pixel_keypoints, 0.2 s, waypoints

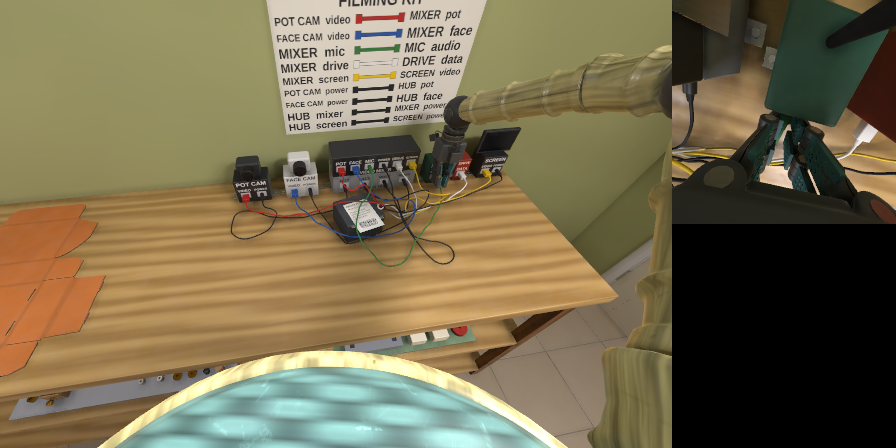R 354 -151 931, 1 72 70, 99 -12 10, 11. Base. Head 3 48. Camera 639, 0 -67 -75

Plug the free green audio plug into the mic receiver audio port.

R610384505598432506604431504 B500500500
